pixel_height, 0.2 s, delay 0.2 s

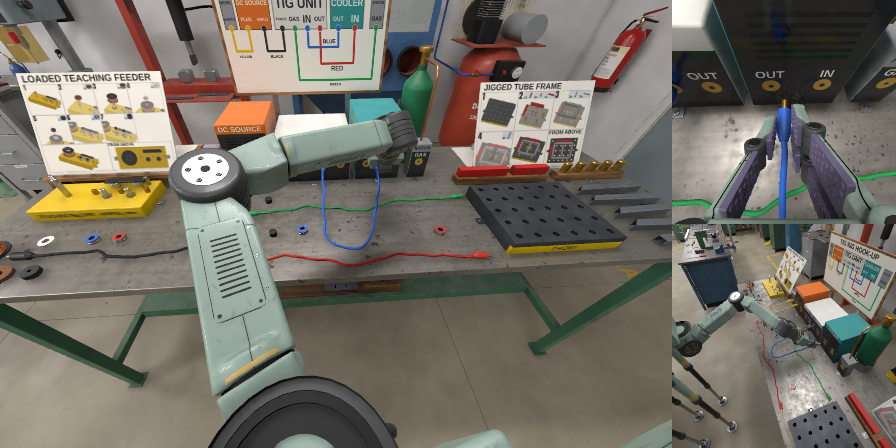R 126 389 660, 0 70 71, 100 -2 2, 15. Base. Camera 501, 0 70 72, 100 0 0

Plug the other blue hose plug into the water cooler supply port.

R369167083499495502485 B500500500
